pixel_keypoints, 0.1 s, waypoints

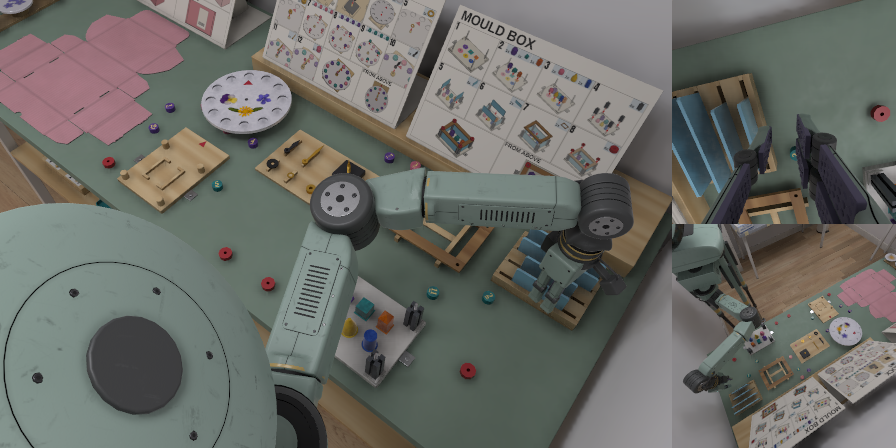R 369 119 973, 0 58 81, -79 50 -36, 24. Base. Camera 987, 0 -58 -81

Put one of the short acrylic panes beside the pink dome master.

R733525540715571536704591536 B500499500
